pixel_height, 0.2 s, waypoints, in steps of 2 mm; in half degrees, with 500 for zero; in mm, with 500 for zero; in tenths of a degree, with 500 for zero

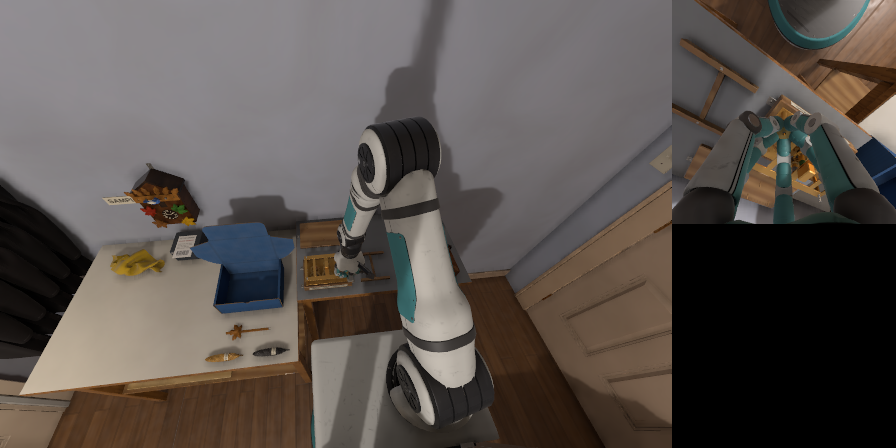R 48 863 449, 0 100 0, -98 0 20, 12, tips 0 -14 146, 13 -5 146, 9 11 146, -9 12 146, -14 -4 146. Base. Camera 1829, 0 78 62, 100 0 0

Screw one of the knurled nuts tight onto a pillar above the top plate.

R347272483500554500488t500509495i489504494m494490494r505488493l513504492 B500500500
